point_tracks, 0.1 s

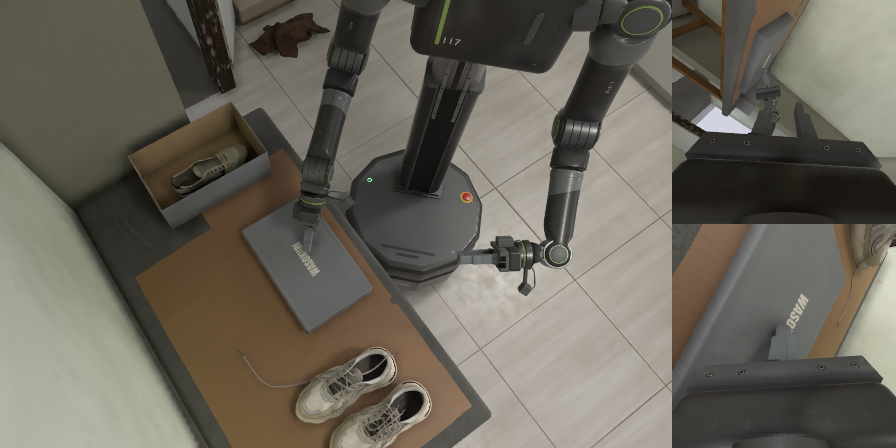R -74 57 1416, -14 89 43, -13 41 -90, 0. L 301 79 1305, -99 5 9, -8 20 -98, 30. Camera 1381, 2 -38 -92
0: (311.8, 202.9, 1.364)
1: (306.8, 243.6, 1.425)
2: (305.4, 247.2, 1.407)
10: (514.4, 254.3, 1.294)
11: (464.0, 259.3, 1.281)
12: (460.9, 253.8, 1.329)

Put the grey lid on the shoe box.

0: (313.7, 190.4, 1.379)
1: (308.7, 231.1, 1.440)
2: (307.4, 234.5, 1.422)
10: (514.4, 254.3, 1.294)
11: (464.0, 259.3, 1.280)
12: (460.9, 253.8, 1.329)
